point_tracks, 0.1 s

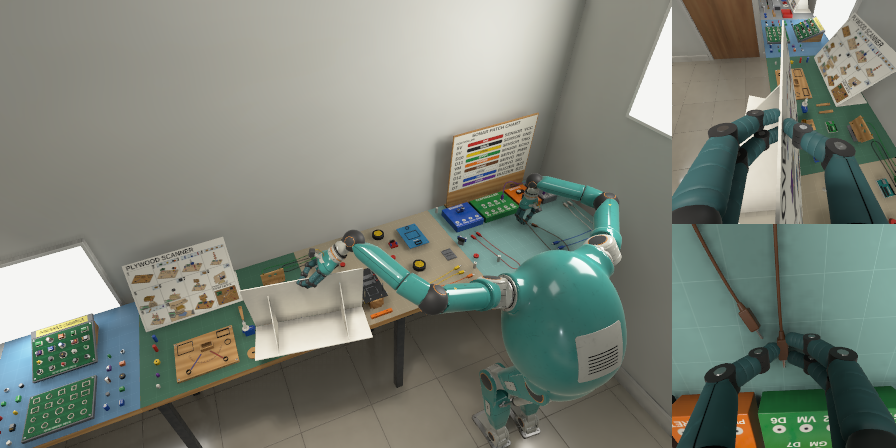R 925 -19 2121, 9 76 65, -94 28 -20, 5, tips 0 -13 144, 12 10 146, -12 10 145. L -114 190 1455, -72 58 37, -15 -65 74, 0, tips 0 6 144, 12 -10 145, -12 -5 146. Base. Camera 2305, -8 -75 -66
0: (528.4, 199.9, 2.043)
1: (525.7, 218.5, 2.123)
2: (521.3, 220.0, 2.118)
3: (0.000, -0.013, 0.144)
4: (0.012, 0.010, 0.146)
5: (-0.012, 0.010, 0.145)
10: (326.8, 259.8, 1.411)
11: (300.9, 277.3, 1.462)
12: (301.5, 281.7, 1.447)
13: (0.000, 0.006, 0.144)
14: (0.012, -0.010, 0.145)
15: (-0.012, -0.005, 0.146)
base: (0.000, 0.000, 0.000)

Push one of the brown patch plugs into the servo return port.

0: (528.2, 201.2, 2.048)
1: (524.9, 219.9, 2.128)
2: (521.5, 221.0, 2.124)
3: (0.000, 0.016, 0.128)
4: (0.012, -0.016, 0.131)
5: (-0.012, -0.015, 0.132)
10: (326.9, 259.7, 1.410)
11: (301.0, 277.2, 1.462)
12: (301.5, 281.6, 1.447)
13: (0.000, -0.020, 0.128)
14: (0.012, 0.010, 0.135)
15: (-0.012, 0.023, 0.129)
